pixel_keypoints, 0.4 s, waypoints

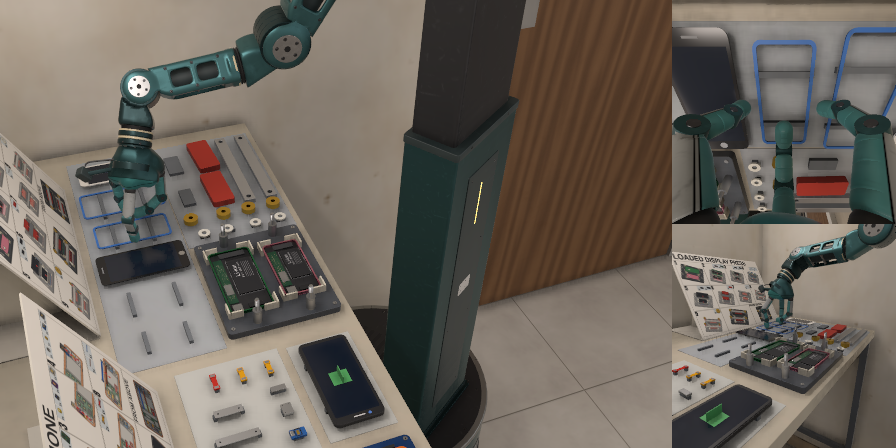R -358 -13 1572, -3 77 63, 14 -62 77, 60, tips 0 -52 153, 45 26 152, 10 -5 134. Base. Camera 1030, 3 -77 -63

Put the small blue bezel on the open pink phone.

R301423509301521507316479509t500500500i499499500m500500500 B500500500
